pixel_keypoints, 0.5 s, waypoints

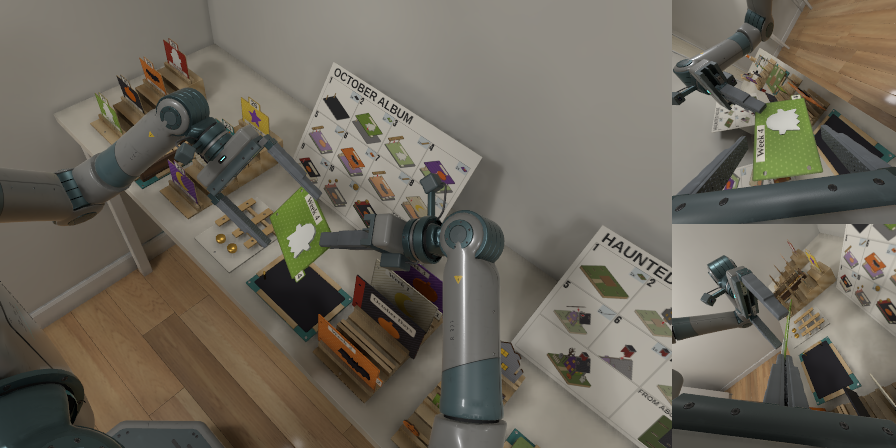R -11 28 844, -76 3 65, 63 27 73, 1. L -86 -13 896, 70 71 14, -70 62 37, 128. Base. Camera 922, 5 -63 -78

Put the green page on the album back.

R549524500488522502494525498 L407422503429529503482454503 B500500500
